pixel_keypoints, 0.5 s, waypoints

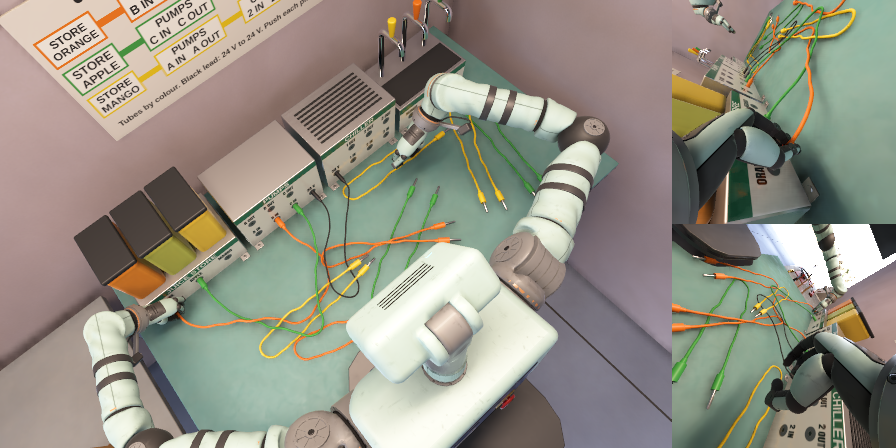R 170 -156 1088, 2 31 95, -77 61 -18, 13, tips 15 22 91, 14 57 92, 5 37 62. L -396 221 1109, 1 27 96, -78 61 -17, 0, tips 21 -37 103, 19 -44 105, 2 -49 105. Base. Camera 1104, -10 -39 -92

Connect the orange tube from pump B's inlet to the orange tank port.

R574366503573396503561410502t500500500i500501500m500500500 L322622496337632496344624496t496480488i498514491m501509495 B500500500
